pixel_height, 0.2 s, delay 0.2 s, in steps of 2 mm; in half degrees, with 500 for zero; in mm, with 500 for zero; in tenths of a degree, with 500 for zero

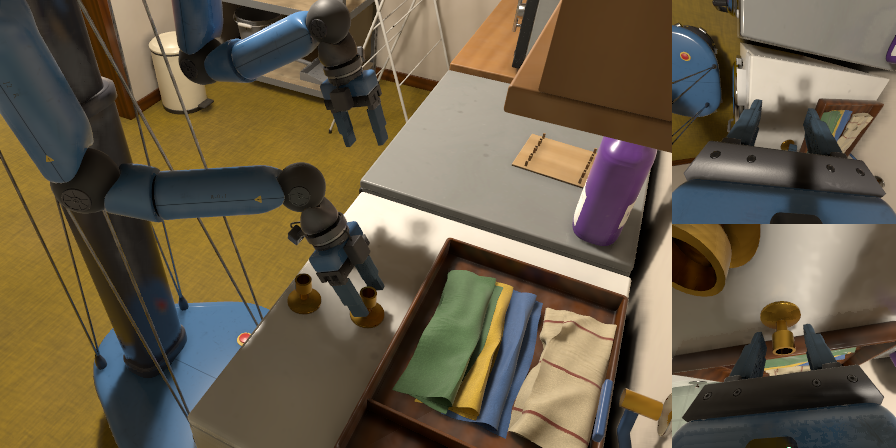R 53 716 613, 47 85 -24, 46 0 89, 53. L 57 588 897, 31 94 -16, 83 -34 -43, 60. Base. Camera 1610, 0 67 74, 100 0 0

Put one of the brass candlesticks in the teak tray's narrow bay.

R366295447500500500484 B500500500
